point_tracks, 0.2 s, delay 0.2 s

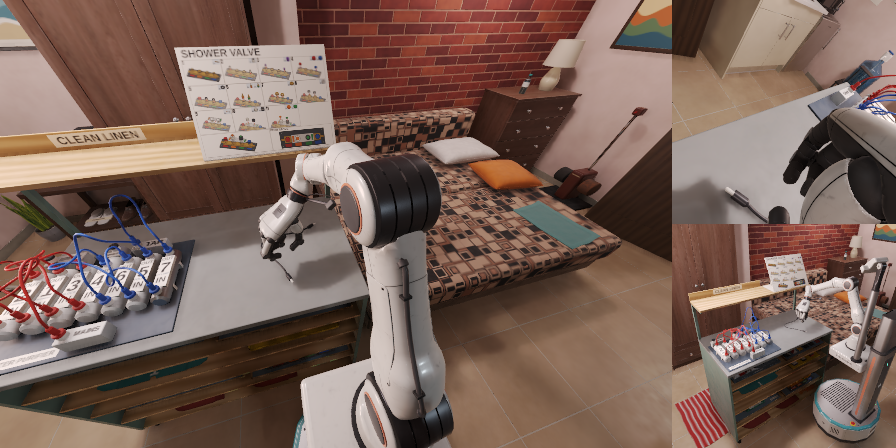R -167 97 746, -2 73 69, -77 43 -48, 16, tips 25 40 154, 25 94 157, 9 62 105, -14 57 94, -30 55 85. Base. Head -15 43. Camera 1542, 0 -73 -68
0: (279.5, 226.4, 0.663)
1: (289.6, 249.6, 0.754)
2: (280.1, 254.9, 0.737)
3: (0.025, 0.040, 0.154)
4: (0.025, 0.094, 0.157)
5: (0.009, 0.062, 0.105)
6: (-0.014, 0.057, 0.094)
7: (-0.030, 0.055, 0.085)
base: (0.000, 0.000, 0.000)
head: (-0.262, 0.750)

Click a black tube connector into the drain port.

0: (279.8, 235.7, 0.682)
1: (290.3, 259.0, 0.767)
2: (282.1, 263.7, 0.752)
3: (0.025, 0.044, 0.153)
4: (0.026, 0.088, 0.155)
5: (0.009, 0.062, 0.103)
6: (-0.014, 0.057, 0.092)
7: (-0.030, 0.055, 0.083)
